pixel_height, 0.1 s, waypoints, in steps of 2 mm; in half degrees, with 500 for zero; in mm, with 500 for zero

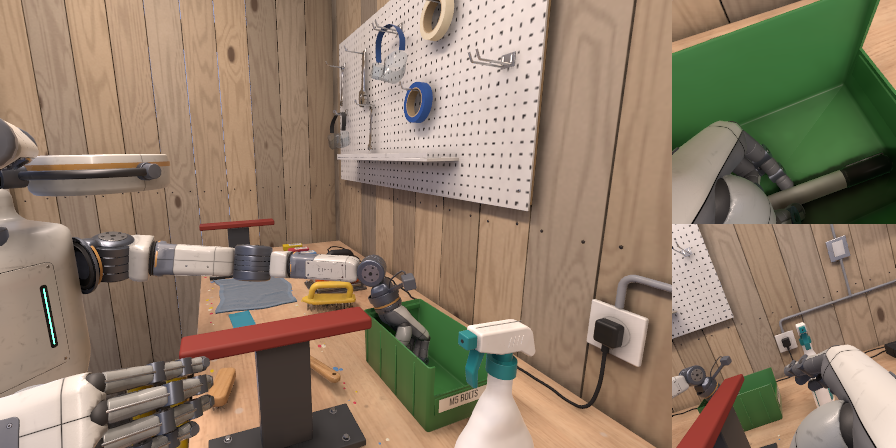R -186 216 295, 28 41 87, 93 -35 -14, 96, tips 15 -12 123, 21 106 124, 4 106 125, -13 107 122, -28 104 102. L 140 439 624, -15 87 -47, -87 -34 -34, 4, tips 16 -33 124, 16 -61 125, 7 -45 63, -10 -43 56, -22 -42 51. Camera 1342, 0 20 98, 100 2 0

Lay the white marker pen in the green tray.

L409374452500500500496t500498500i500503499m500500500r500500500l501502501
